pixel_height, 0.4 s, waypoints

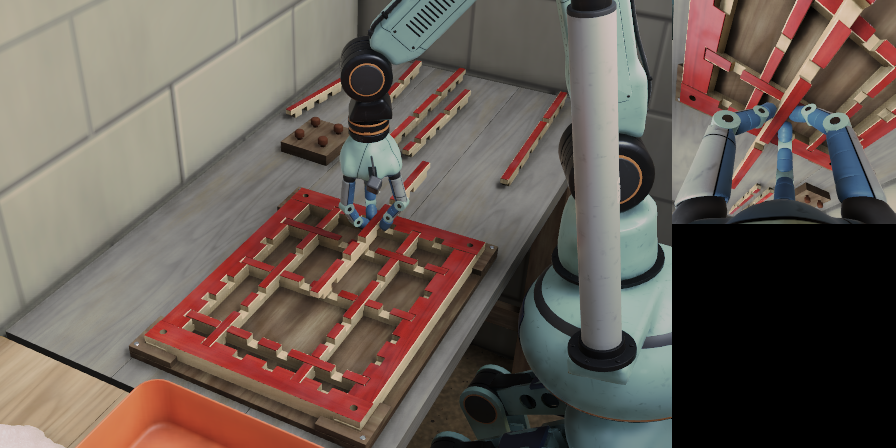R 57 797 1141, 6 100 -3, -88 7 47, 15, tips 0 -18 147, 11 9 146, -11 8 146. Base. Camera 889, 0 58 82, 100 0 0

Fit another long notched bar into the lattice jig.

R340250089499500500486t500508497i495495497m504494497 B499500500
